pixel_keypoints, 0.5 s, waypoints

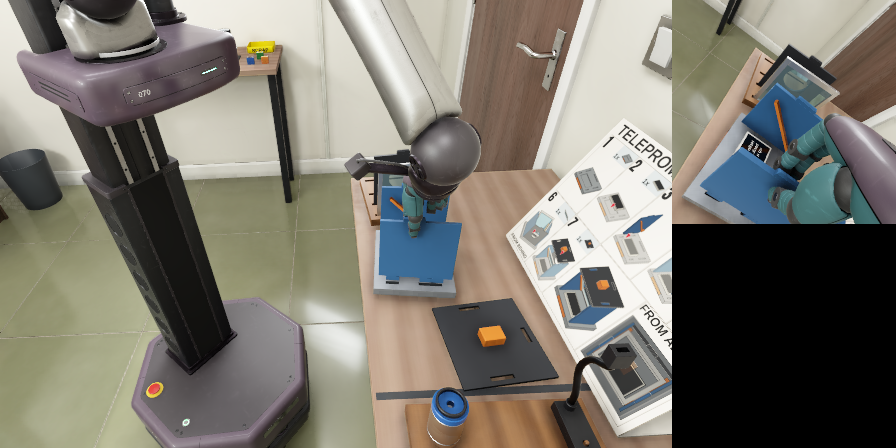R 129 4 683, 5 77 64, 9 -64 76, 0, tips 15 37 124, 22 52 125, 5 52 125, -10 40 59, -21 38 54. Base. Camera 592, -4 -78 -63

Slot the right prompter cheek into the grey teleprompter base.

R581422506576516510575505509t504529485i498484493m500485492r500500500l501500500 B500500500
